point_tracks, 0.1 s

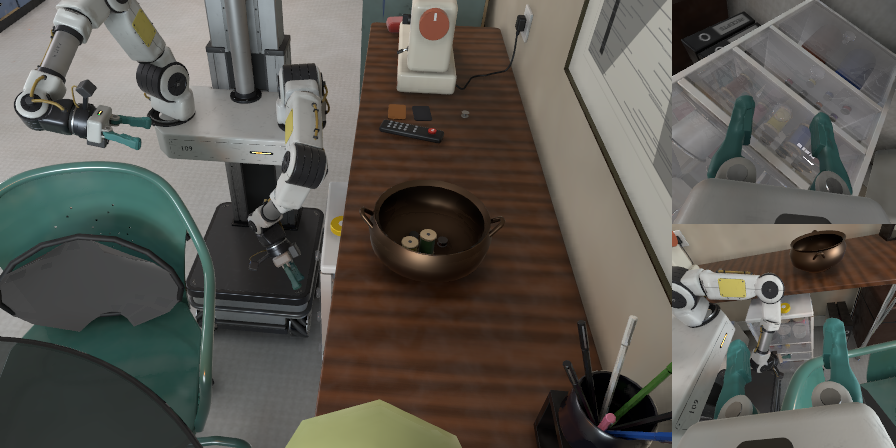R -391 -183 1084, 96 19 20, 5 61 -79, 72. L -107 156 1508, 48 86 16, 5 -21 98, 55. Camera 1545, 0 -74 -67
0: (75.6, 117.9, 1.060)
1: (144.5, 121.0, 1.121)
2: (133.4, 142.8, 1.048)
10: (275.0, 242.2, 1.489)
11: (298.0, 275.1, 1.545)
12: (294.8, 283.6, 1.472)

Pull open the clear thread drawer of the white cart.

0: (75.6, 118.0, 1.060)
1: (144.5, 121.1, 1.121)
2: (133.4, 142.9, 1.048)
10: (278.8, 244.6, 1.491)
11: (301.6, 277.3, 1.548)
12: (298.6, 285.9, 1.474)
